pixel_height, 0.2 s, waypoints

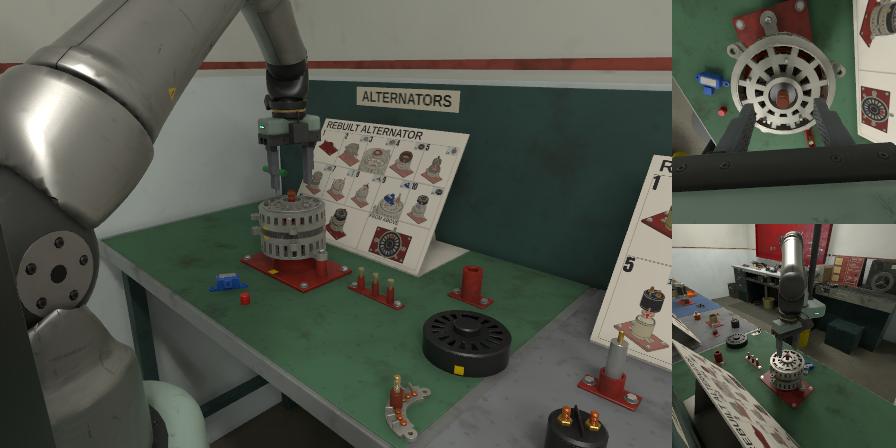R -88 218 904, 0 100 0, 83 0 56, 61. Base. Camera 404, 0 32 95, 100 1 0

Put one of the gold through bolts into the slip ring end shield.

R299178192500497500494 B500500500
